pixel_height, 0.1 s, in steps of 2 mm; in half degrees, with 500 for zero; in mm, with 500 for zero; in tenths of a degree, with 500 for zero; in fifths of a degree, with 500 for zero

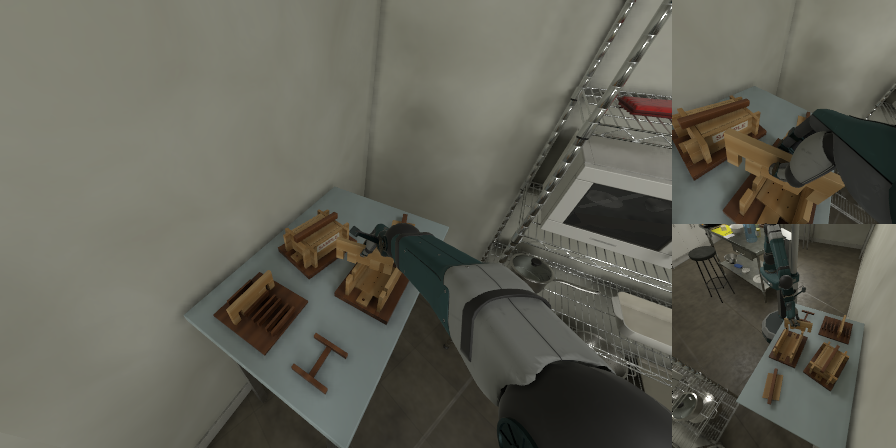R 84 537 500, -40 90 18, 43 1 90, 7, tips 14 33 124, 21 54 125, 4 55 125. Base. Head 65 41. Camera 1609, 0 66 75, 100 0 0

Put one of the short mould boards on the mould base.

R375240535500507500493t501515495i499490496m501495498 B500500500
